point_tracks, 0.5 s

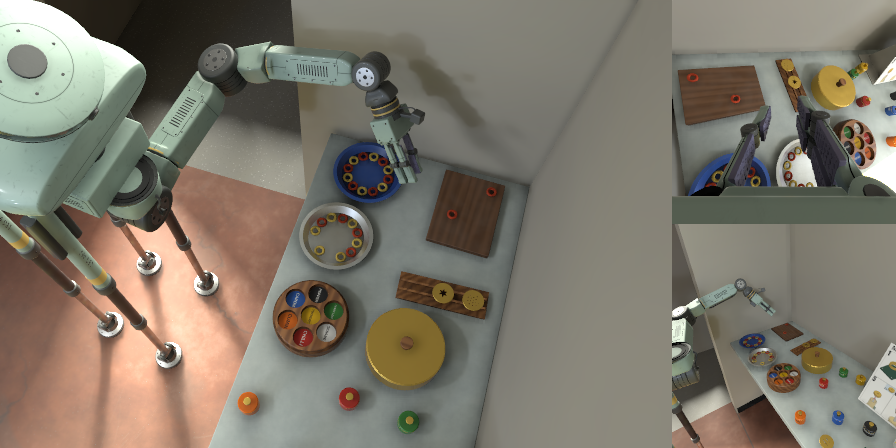R 172 -122 1424, 40 83 39, -56 55 -61, 33. Base. Camera 1473, 1 -44 -90
0: (391.4, 122.8, 1.377)
1: (415.8, 163.9, 1.440)
2: (404.5, 175.5, 1.408)
base: (0.000, 0.000, 0.000)

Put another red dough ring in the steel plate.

0: (429.8, 130.8, 1.436)
1: (453.6, 168.2, 1.500)
2: (443.8, 180.4, 1.468)
